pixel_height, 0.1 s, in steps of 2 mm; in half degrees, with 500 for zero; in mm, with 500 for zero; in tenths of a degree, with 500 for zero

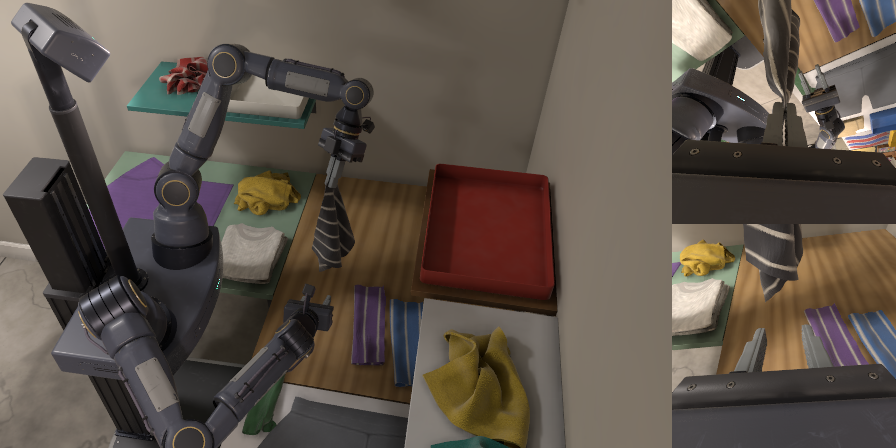R -70 1235 994, 20 45 87, 97 0 -22, 41. L -31 995 1166, -29 88 -38, 69 -8 -72, 3. Base. Camera 2154, -1 70 72, 100 2 0

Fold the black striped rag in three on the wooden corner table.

L330181580498484504502 B500500500
